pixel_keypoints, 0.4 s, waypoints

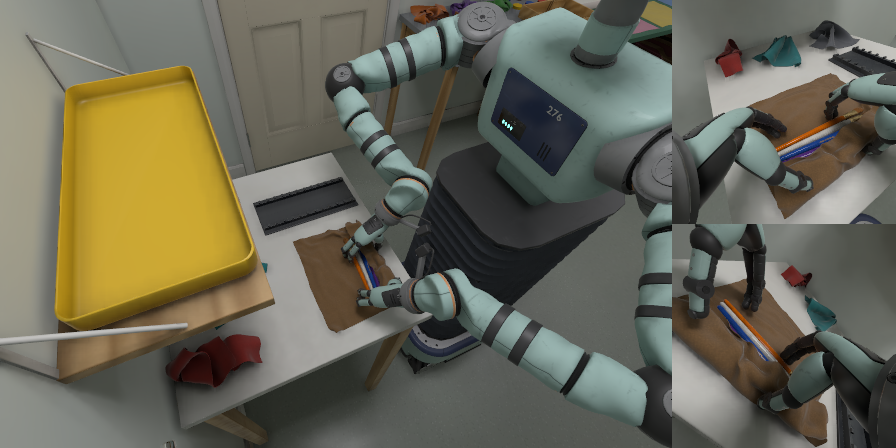R 66 71 814, -5 60 80, -91 30 -28, 57, tips 13 4 105, 18 74 105, 4 74 105. L 95 140 745, 0 -1 100, 93 -36 -1, 70, tips 13 2 104, 18 -80 106, 3 -80 105. Base. Camera 709, 3 -59 -80

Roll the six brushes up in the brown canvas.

R532498500541534501511551499t500500499i501500500 L556609507564580509524602502t500502500i500499500m500498500 B500500500
